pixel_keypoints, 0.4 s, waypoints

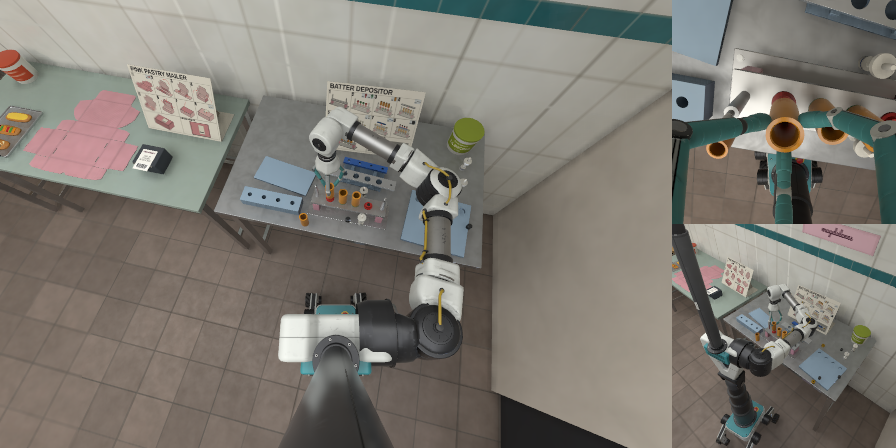R -26 -146 1035, 1 38 93, 85 48 -21, 29, tips 0 -20 199, 19 11 199, -19 11 198. Base. Head 0 69. Camera 1095, 0 -36 -93

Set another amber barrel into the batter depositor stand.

R491425528489445524497452527t500515496i480487492m521489492 B500500500
